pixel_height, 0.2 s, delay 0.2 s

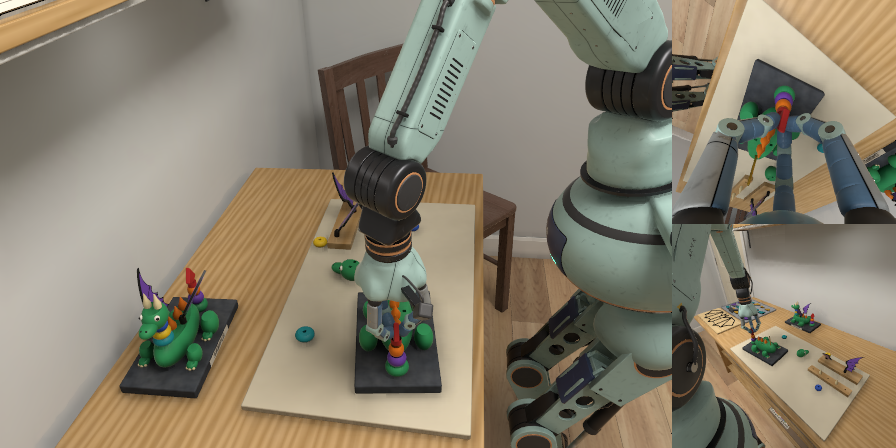R 37 568 599, 2 100 7, -99 1 14, 4, tips 0 -13 145, 5 5 143, -9 6 144. Base. Camera 684, -4 54 84, 100 8 0

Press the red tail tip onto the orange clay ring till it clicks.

R393332107500500500508t498524484i499484494m519478480 B500500500
